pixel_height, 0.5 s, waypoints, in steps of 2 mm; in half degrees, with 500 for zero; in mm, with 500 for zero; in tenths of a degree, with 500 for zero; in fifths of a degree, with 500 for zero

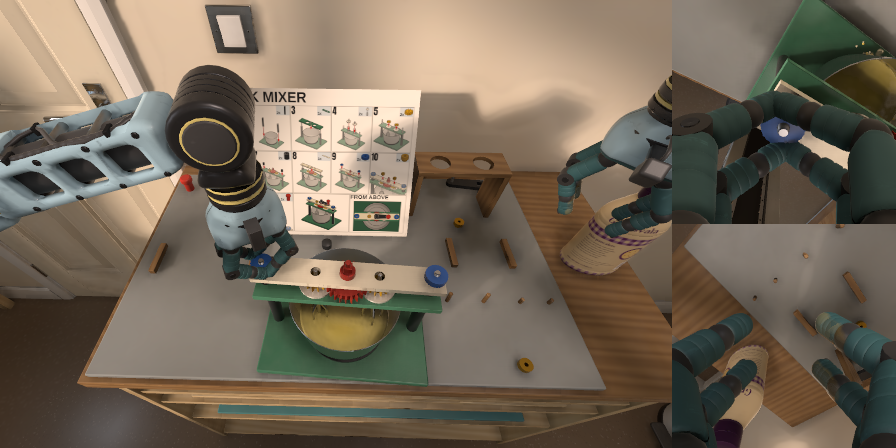R 337 303 279, 1 100 0, -76 0 65, 40, tips 18 -28 131, 19 28 131, -19 28 131, -19 -28 131. L -102 371 239, 0 100 0, 89 0 45, 0, tips 20 -1 122, 19 -6 127, -19 -3 125, -19 4 126. Base. Head 0 50. Camera 1428, 0 77 64, 100 0 0

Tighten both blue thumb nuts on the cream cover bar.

R595208562500500500501t500500500i500501500m500500500r500500500 L263263529500500500501t499492498i500529481m500523485r500474482 B500500500
